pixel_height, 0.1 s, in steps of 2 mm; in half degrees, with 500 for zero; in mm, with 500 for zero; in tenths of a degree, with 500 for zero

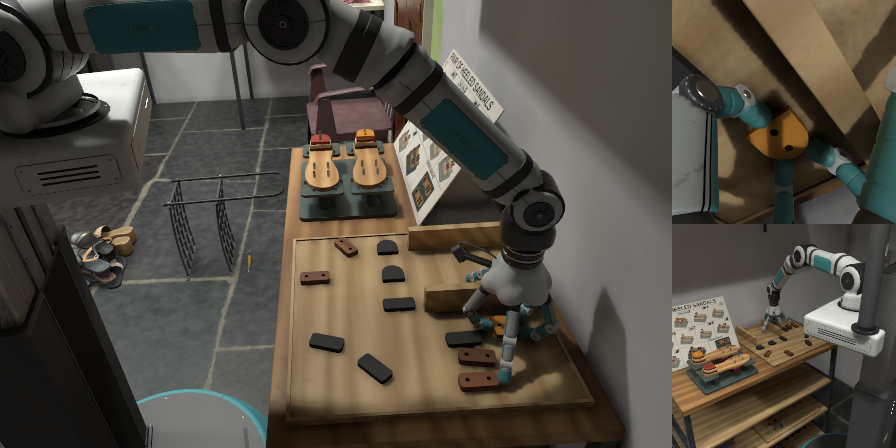R 259 634 603, 0 100 0, 100 0 0, 39, tips 0 -30 133, 113 -37 129, 16 21 133, -15 21 133, -113 -37 129. Base. Camera 1442, -2 56 83, 100 4 0

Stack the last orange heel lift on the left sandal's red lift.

R505327405500500500498t500501499i494502505m499499499r501499499l506502506 B500500500
